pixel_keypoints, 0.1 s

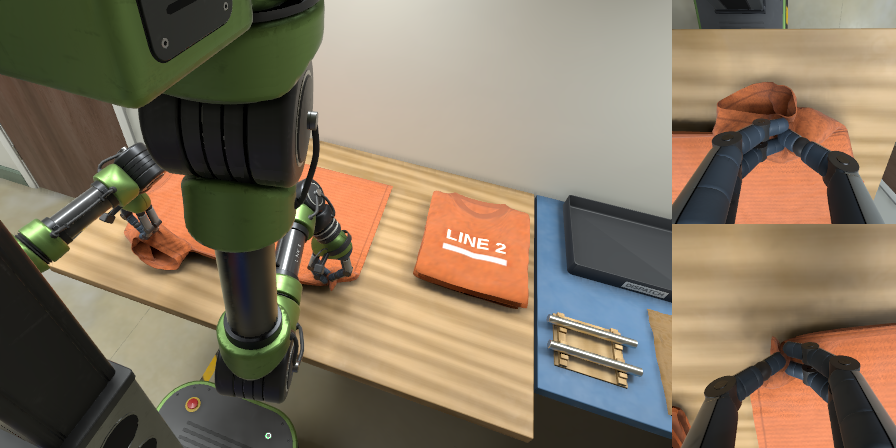R -16 124 974, -6 70 72, -96 -23 14, 0, tips 0 -7 142, 12 8 144, -12 7 144. L -465 17 993, -6 69 72, -91 -34 25, 0, tips 0 2 141, 12 -4 144, -12 -5 144. Base. Camera 843, 6 -69 -72

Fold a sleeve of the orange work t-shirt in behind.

R497518499498570500490567499t500514492i500489495m500490496 L298437502310490502316494501t500487493i500510495m500512495 B500500500
